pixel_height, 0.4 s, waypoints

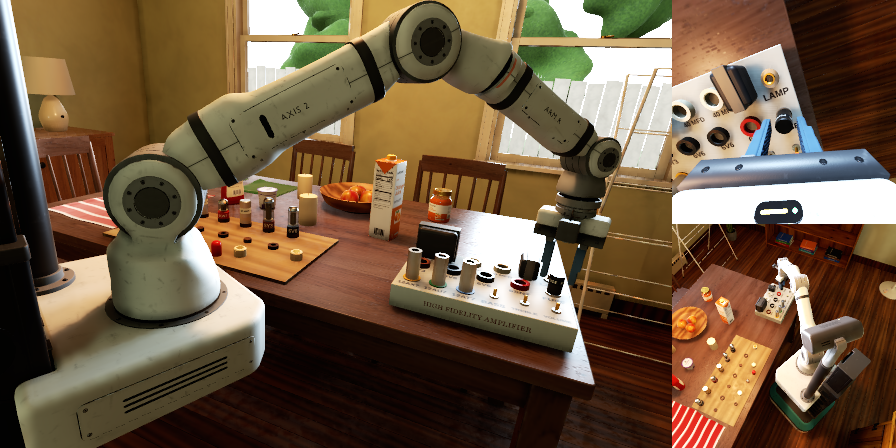R 440 306 678, 0 100 0, 79 0 -61, 36. Base. Camera 400, 2 32 95, 100 -6 0

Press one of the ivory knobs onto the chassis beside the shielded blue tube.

R539255123500496500510 B500500500
